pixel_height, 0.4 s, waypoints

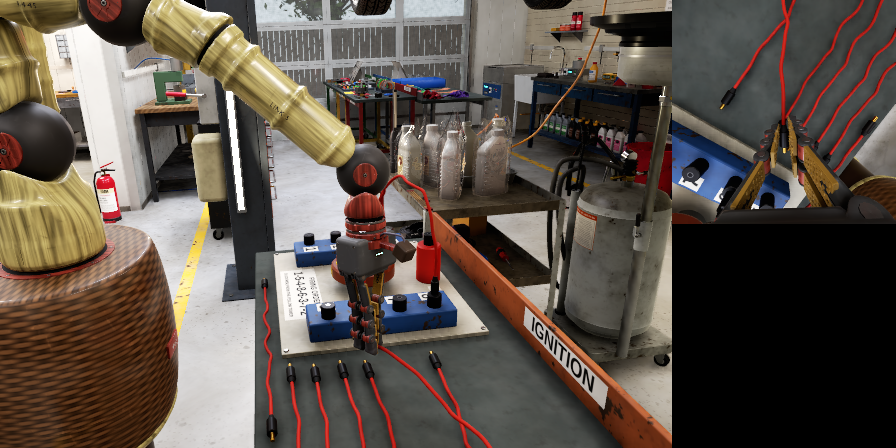R 40 465 729, 2 99 -10, -72 -5 -69, 13. Base. Camera 548, -1 34 94, 100 4 0

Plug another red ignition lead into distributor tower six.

R325289131454478474487 B500500500
